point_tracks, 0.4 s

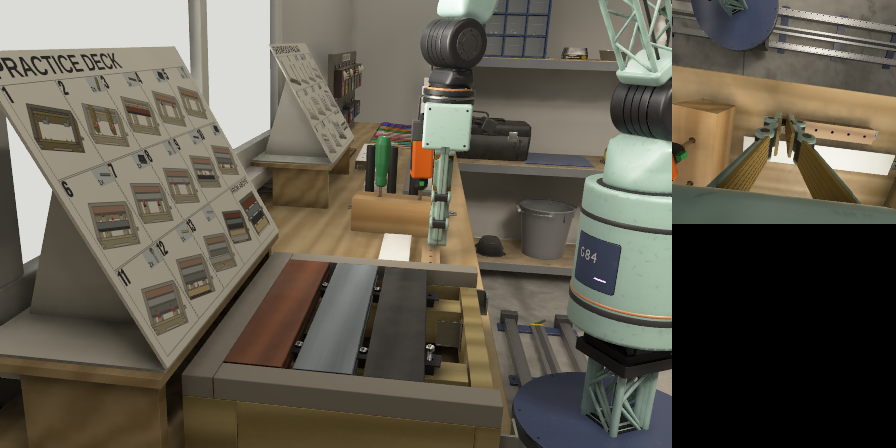R 189 15 1191, -3 96 28, -15 27 -95, 8. Base. Camera 388, 3 -96 -28
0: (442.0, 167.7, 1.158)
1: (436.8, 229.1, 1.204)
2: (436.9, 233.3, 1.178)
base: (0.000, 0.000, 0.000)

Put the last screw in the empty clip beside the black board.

0: (442.8, 156.5, 1.152)
1: (437.5, 219.1, 1.195)
2: (437.6, 222.1, 1.176)
